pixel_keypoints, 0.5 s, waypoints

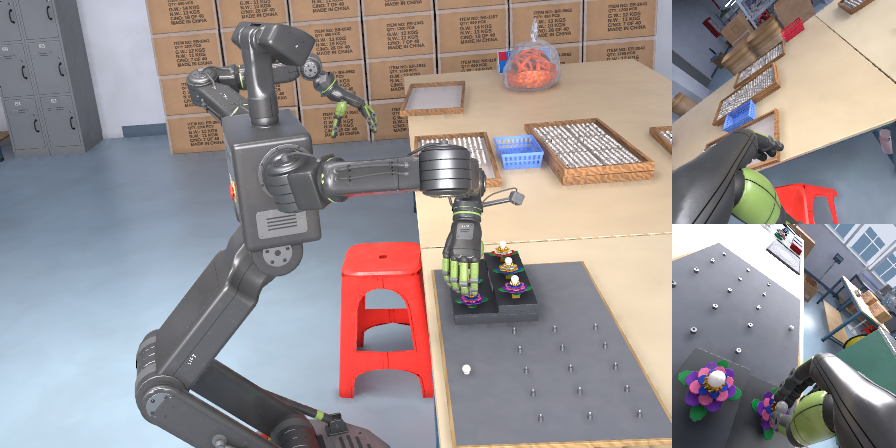R 286 133 1684, 9 93 35, -29 36 -89, 9, tips 14 35 124, 21 59 125, 4 60 125, -13 55 122, -28 57 109. L 51 -264 2285, 9 93 35, -97 15 -17, 96, tips 15 12 123, 21 -106 124, 4 -106 125, -13 -107 122, -28 -104 102. Base. Camera 815, -9 -93 -35

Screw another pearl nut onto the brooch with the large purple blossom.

R632515499638592493629595506t502506498i500496499m500498499r500500500l500500500 L513299500497365500536357500 B500500500
